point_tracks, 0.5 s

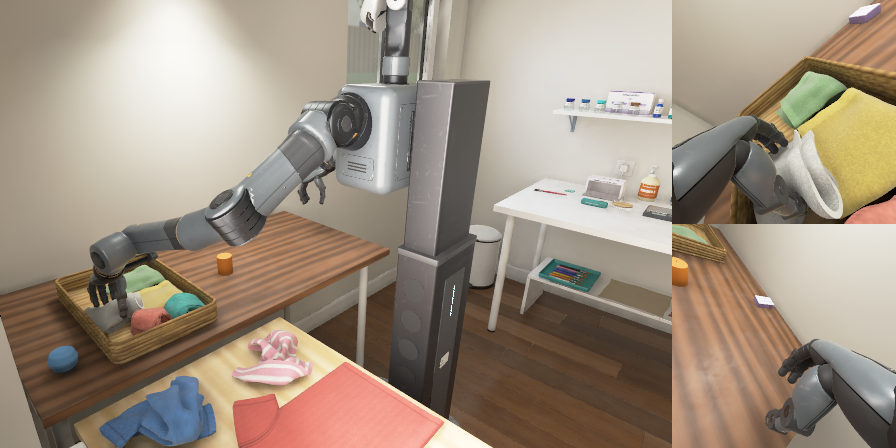R -88 -91 1604, 5 94 34, -96 -5 28, 50, tips 17 14 124, 27 80 125, 6 80 125, -16 80 121. L -572 212 1089, -2 93 36, 72 27 -64, 73, tips 17 -2 124, 28 -91 125, 6 -92 125, -17 -92 121. Base. Camera 1378, 2 -93 -36
0: (310.0, 168.5, 1.564)
1: (320.7, 199.7, 1.594)
2: (303.5, 199.0, 1.614)
3: (0.017, 0.014, 0.124)
4: (0.027, 0.080, 0.125)
5: (0.006, 0.080, 0.125)
6: (-0.016, 0.080, 0.121)
10: (107.3, 263.2, 1.045)
11: (122.4, 311.7, 1.059)
12: (108.7, 297.6, 1.119)
13: (0.017, -0.002, 0.124)
14: (0.028, -0.091, 0.125)
15: (0.006, -0.092, 0.125)
16: (-0.017, -0.092, 0.121)
base: (0.000, 0.000, 0.000)

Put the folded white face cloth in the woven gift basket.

0: (310.0, 168.5, 1.564)
1: (320.7, 199.7, 1.595)
2: (303.5, 199.0, 1.614)
3: (0.017, 0.013, 0.124)
4: (0.026, 0.079, 0.125)
5: (0.006, 0.079, 0.125)
6: (-0.015, 0.079, 0.121)
10: (105.3, 253.0, 1.038)
11: (121.6, 303.1, 1.047)
12: (106.0, 287.5, 1.116)
13: (0.017, 0.005, 0.124)
14: (0.028, -0.099, 0.125)
15: (0.006, -0.099, 0.125)
16: (-0.017, -0.099, 0.121)
